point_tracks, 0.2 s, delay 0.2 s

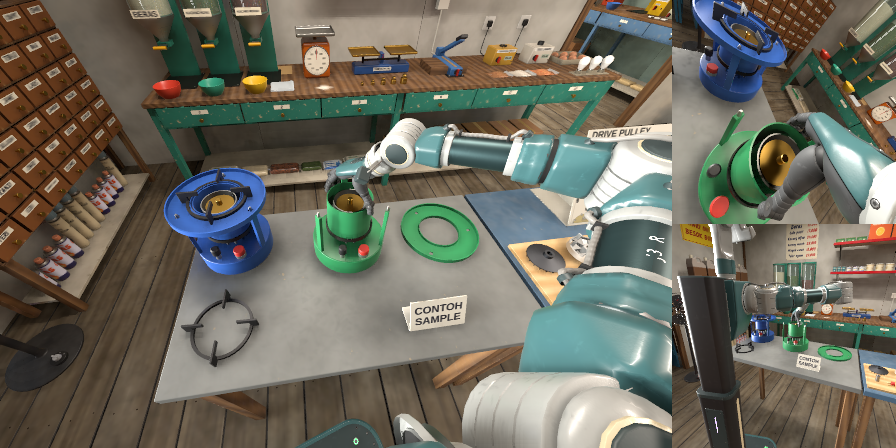R 31 -63 655, -3 67 74, -77 -49 41, 96, tips 16 -22 118, 21 112 120, 4 111 123, -13 108 122, -28 104 102. Base. Head -23 48. Camera 643, 0 -67 -75
0: (350.7, 158.7, 0.566)
1: (365.6, 209.2, 0.632)
2: (330.1, 188.8, 0.679)
3: (0.016, -0.022, 0.118)
4: (0.021, 0.112, 0.120)
5: (0.004, 0.111, 0.123)
6: (-0.013, 0.108, 0.122)
7: (-0.028, 0.104, 0.102)
base: (0.000, 0.000, 0.000)
head: (-0.400, 0.837)

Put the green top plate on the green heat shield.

0: (363.3, 141.4, 0.531)
1: (376.7, 197.5, 0.595)
2: (340.3, 175.3, 0.646)
3: (0.012, -0.027, 0.114)
4: (0.021, 0.120, 0.115)
5: (0.004, 0.121, 0.116)
6: (-0.013, 0.120, 0.114)
7: (-0.028, 0.116, 0.092)
